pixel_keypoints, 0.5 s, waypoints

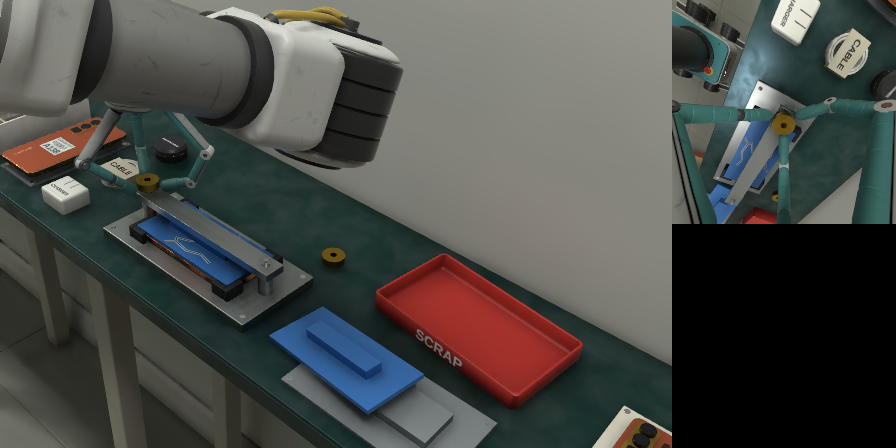R -243 -31 1020, -6 81 59, 67 -41 63, 35, tips 0 -24 167, 21 12 167, -21 12 167. Base. Camera 623, 6 -81 -58

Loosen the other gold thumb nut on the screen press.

R306341500296460518331466481t500505500i496498500m504498500 B500500500
